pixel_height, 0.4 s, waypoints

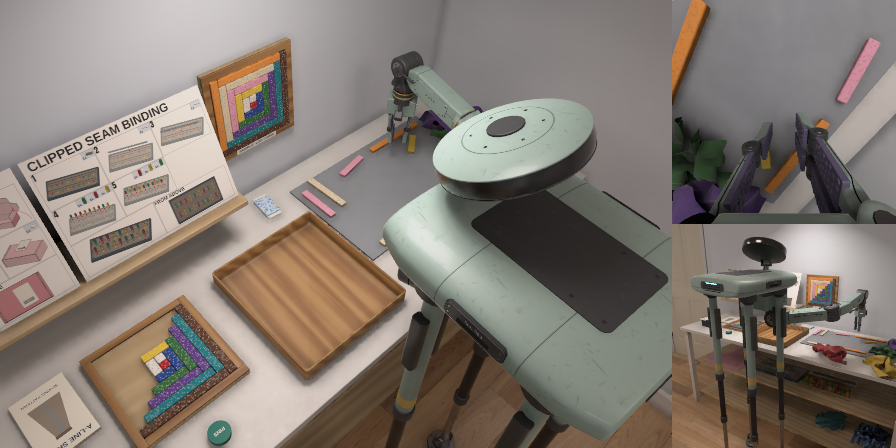R 216 1094 1370, 0 100 -1, -97 0 25, 29. Base. Camera 1203, 2 74 67, 100 -2 0

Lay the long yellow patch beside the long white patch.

R412132063501492499500
